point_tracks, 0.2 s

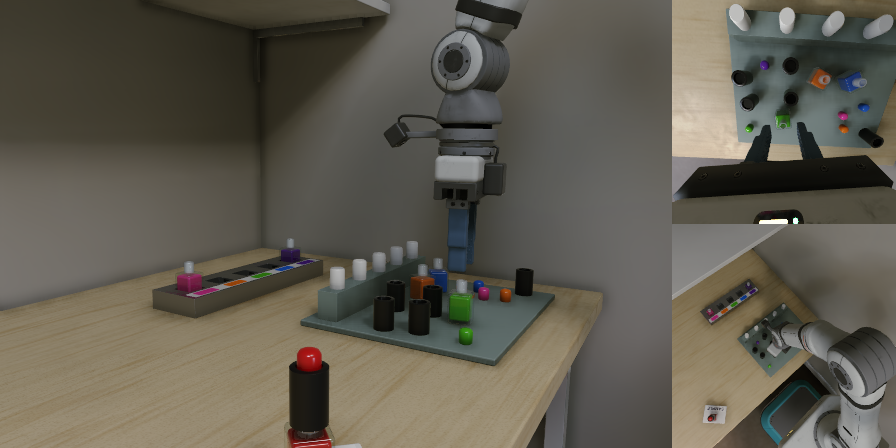R 150 40 687, -1 99 15, 40 -13 91, 36. Camera 225, 1 -99 -14
0: (464.9, 155.1, 0.669)
1: (455.3, 260.7, 0.662)
2: (464.7, 251.9, 0.713)

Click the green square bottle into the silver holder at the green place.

0: (465.3, 163.2, 0.669)
1: (456.6, 269.0, 0.660)
2: (465.6, 259.8, 0.712)
